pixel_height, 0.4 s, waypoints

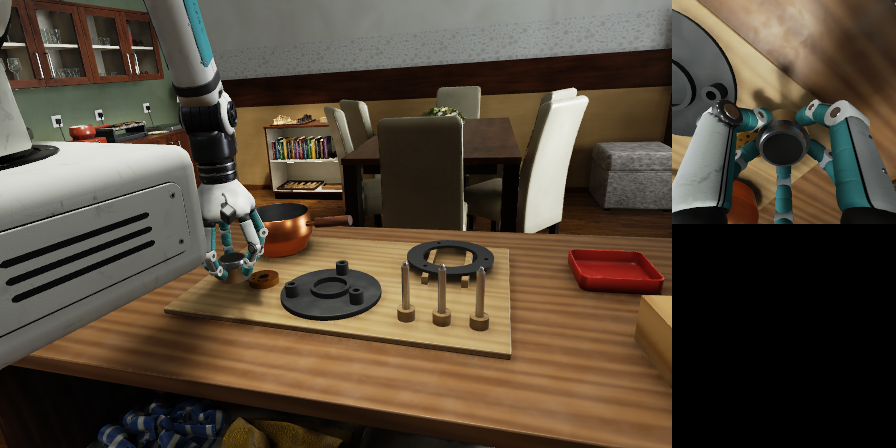R -202 307 719, 0 100 0, -82 0 57, 51, tips 0 -34 147, 32 -10 145, 19 27 146, -20 27 146, -33 -11 145. Base. Camera 393, -2 32 95, 100 7 0

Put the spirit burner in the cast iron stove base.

R309256087500500500485t500518493i483506492m487482490r513482490l517506493 B500500500
